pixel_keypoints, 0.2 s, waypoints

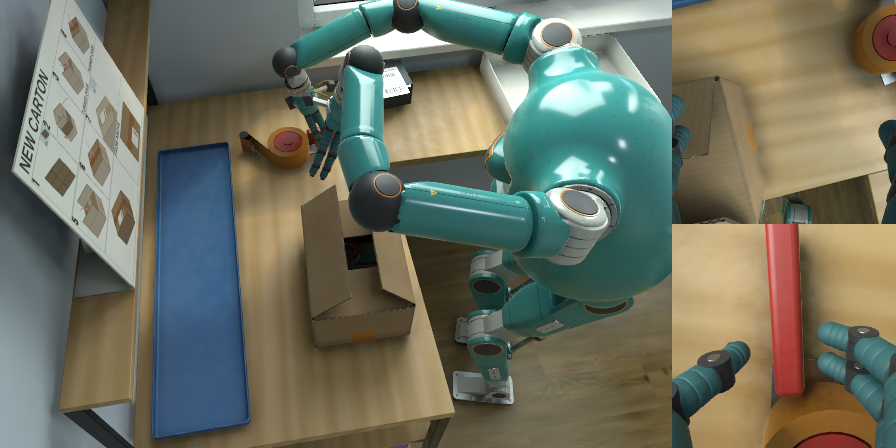R -46 -261 1533, 28 49 82, 30 77 -56, 46, tips 0 -32 145, 12 31 147, -12 31 146. L -25 -168 1230, -32 51 80, 13 -81 57, 126, tips 0 75 145, 12 -74 147, -12 -74 147. Base. Camera 1144, -2 -58 -81

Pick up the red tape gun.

R467318513478350512485375512t500500500i500499500m500500501 L506326499492346499482420499t500500500i500501500m500500500 B500500500
